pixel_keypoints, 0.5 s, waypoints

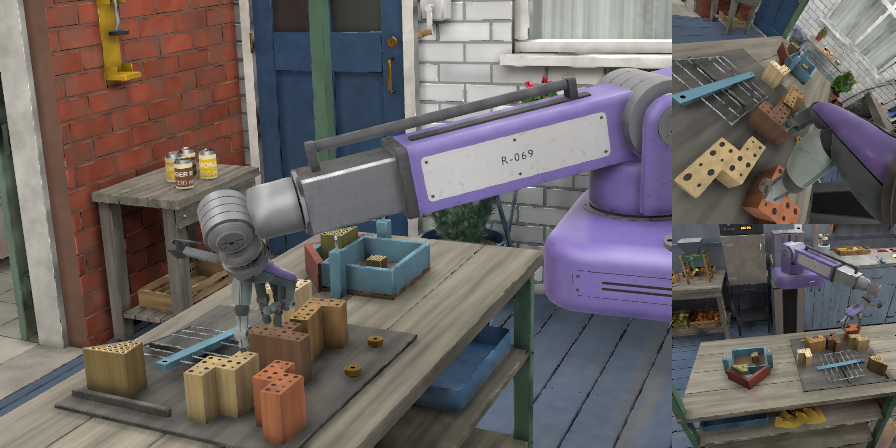R -114 155 1433, 1 95 30, 37 -28 89, 80, tips 15 0 122, 24 95 122, 6 94 123, -8 32 78, -19 32 71. Base. Camera 674, -5 -96 -28

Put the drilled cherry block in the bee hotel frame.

R434567470422705470458665469t500501500i500500500m500500500r500500500l500500500
